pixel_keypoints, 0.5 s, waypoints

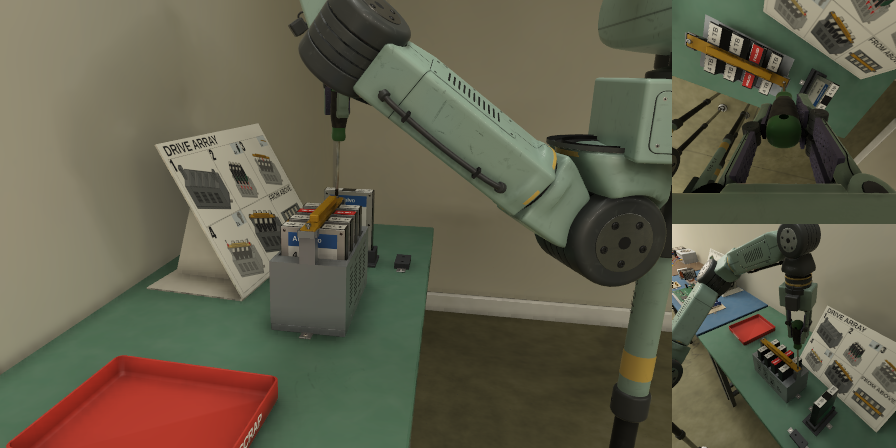R 7 -204 946, -1 95 32, -22 -31 92, 31. Base. Camera 385, 1 -96 -27

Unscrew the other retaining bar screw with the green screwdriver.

R504214502506325517500322486
